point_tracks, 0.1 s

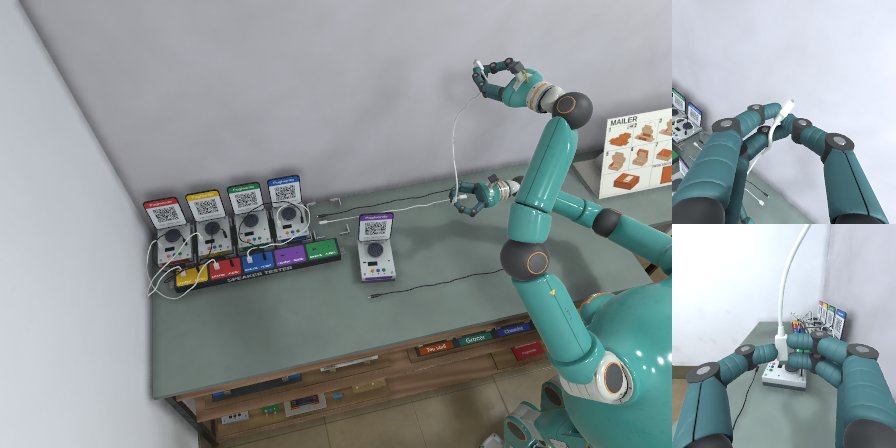R 356 -68 1444, -96 21 -17, -27 -80 54, 8, tips 0 -15 129, 12 11 130, -12 11 131. L 336 -346 1070, -52 -54 66, 70 -71 -3, 0, tips 0 5 143, 12 -11 147, -12 0 141. Base. Camera 1388, -1 -59 -80
0: (487.1, 193.0, 1.465)
1: (453.3, 204.2, 1.437)
2: (449.6, 197.1, 1.452)
3: (0.000, -0.015, 0.129)
4: (0.012, 0.011, 0.130)
5: (-0.012, 0.011, 0.131)
10: (524.7, 89.3, 0.990)
11: (486.3, 67.3, 1.069)
12: (480.0, 73.7, 1.070)
13: (0.000, 0.005, 0.143)
14: (0.012, -0.011, 0.147)
15: (-0.012, 0.000, 0.141)
base: (0.000, 0.000, 0.000)

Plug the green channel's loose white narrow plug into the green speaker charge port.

0: (492.2, 190.4, 1.454)
1: (456.9, 201.9, 1.437)
2: (454.4, 196.5, 1.447)
3: (0.000, -0.010, 0.126)
4: (0.012, 0.007, 0.129)
5: (-0.012, 0.007, 0.129)
10: (511.6, 107.4, 1.005)
11: (477.8, 86.7, 1.092)
12: (471.5, 93.1, 1.094)
13: (0.000, -0.020, 0.126)
14: (0.012, 0.016, 0.133)
15: (-0.012, 0.011, 0.135)
base: (0.000, 0.000, 0.001)
